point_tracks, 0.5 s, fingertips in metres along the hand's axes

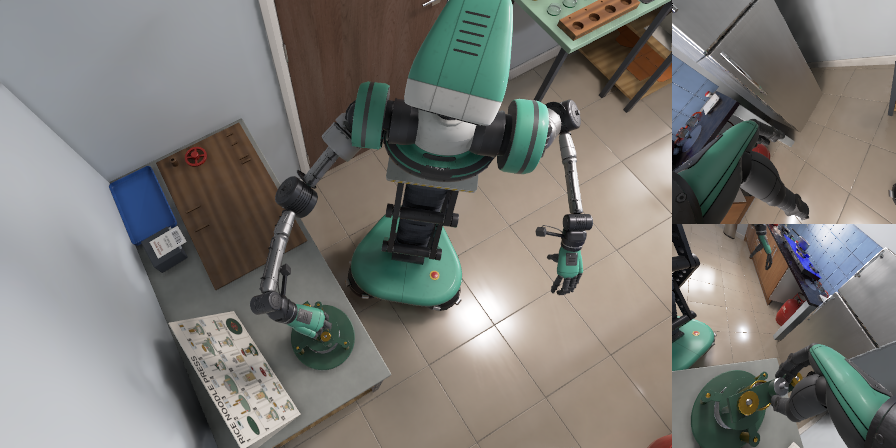R -60 279 1320, 5 38 92, 97 19 -13, 23, tips 14 28 125, 24 65 126, 6 66 126, -10 40 66, -21 39 60. L 710 164 1506, 5 37 93, 1 -93 37, 96, tips 15 12 123, 21 -101 126, 4 -106 126, -13 -107 122, -28 -104 102. Base. Camera 1609, -5 -39 -92
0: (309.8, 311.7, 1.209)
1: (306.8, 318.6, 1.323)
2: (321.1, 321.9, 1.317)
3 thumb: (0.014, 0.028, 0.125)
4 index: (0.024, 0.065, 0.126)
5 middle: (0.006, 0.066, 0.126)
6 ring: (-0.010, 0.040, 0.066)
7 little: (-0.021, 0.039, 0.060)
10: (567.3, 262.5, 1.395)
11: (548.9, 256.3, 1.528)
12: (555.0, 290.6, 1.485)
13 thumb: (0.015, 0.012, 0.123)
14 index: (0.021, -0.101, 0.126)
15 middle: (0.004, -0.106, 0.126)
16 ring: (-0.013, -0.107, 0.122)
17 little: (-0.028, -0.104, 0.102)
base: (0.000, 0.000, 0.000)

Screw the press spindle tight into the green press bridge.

0: (309.4, 311.5, 1.210)
1: (312.4, 315.7, 1.325)
2: (314.7, 324.5, 1.315)
3 thumb: (0.016, 0.043, 0.121)
4 index: (0.023, 0.057, 0.124)
5 middle: (0.006, 0.058, 0.123)
6 ring: (-0.010, 0.041, 0.061)
7 little: (-0.020, 0.039, 0.055)
10: (567.2, 262.5, 1.395)
11: (548.9, 256.3, 1.528)
12: (554.9, 290.6, 1.485)
14 index: (0.021, -0.105, 0.125)
